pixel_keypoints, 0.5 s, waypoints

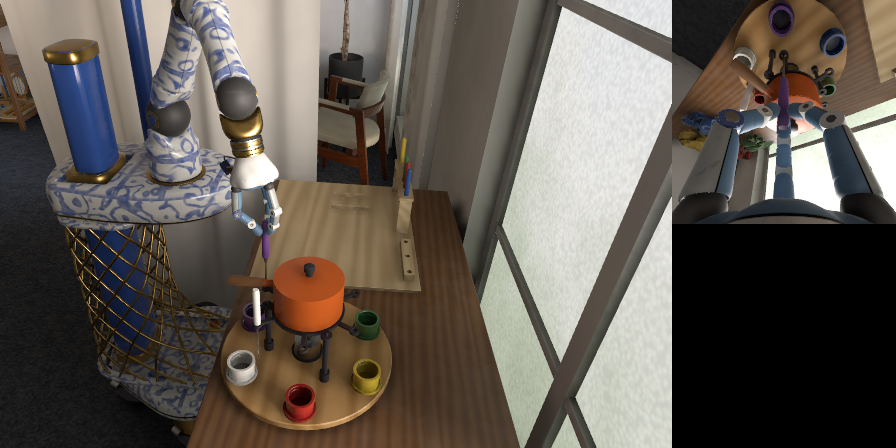R -139 6 976, 15 92 37, 95 -24 21, 9, tips 0 -14 146, 11 6 147, -10 6 146. Base. Camera 840, 5 -84 -54

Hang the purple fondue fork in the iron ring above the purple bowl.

R417456536425540535434536533t501515492i486486489m510494494 B500500500
